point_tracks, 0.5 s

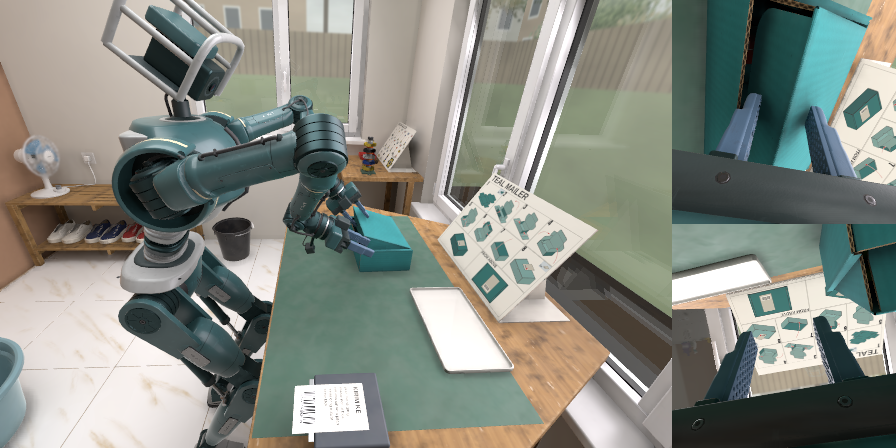R 84 62 827, 88 40 27, -8 -44 90, 50. L 82 -18 1036, 61 67 42, 79 -58 -20, 40. Base. Camera 1329, 3 -90 -44
0: (326.9, 228.4, 0.794)
1: (368.1, 252.5, 0.795)
2: (363.7, 239.5, 0.858)
10: (337.8, 192.5, 0.985)
11: (366.1, 212.5, 1.030)
12: (351.9, 222.9, 1.041)
base: (0.000, 0.000, 0.000)

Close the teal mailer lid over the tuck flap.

0: (326.8, 228.4, 0.794)
1: (368.0, 252.5, 0.795)
2: (363.7, 239.4, 0.858)
10: (343.0, 189.6, 0.983)
11: (367.7, 215.6, 1.035)
12: (339.6, 225.4, 1.041)
